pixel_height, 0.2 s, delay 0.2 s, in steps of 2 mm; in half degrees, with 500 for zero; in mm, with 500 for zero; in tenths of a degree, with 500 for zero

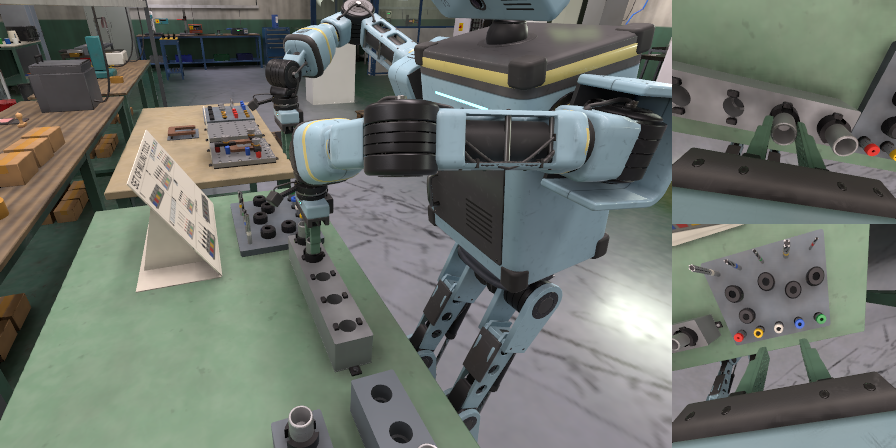R -133 354 1070, 1 100 1, -31 -1 95, 43. L -50 465 755, 0 100 0, -31 0 95, 31. Base. Camera 1413, 0 48 88, 100 -1 0

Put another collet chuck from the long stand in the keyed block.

R287151529 L312243474500500500513 B500500500
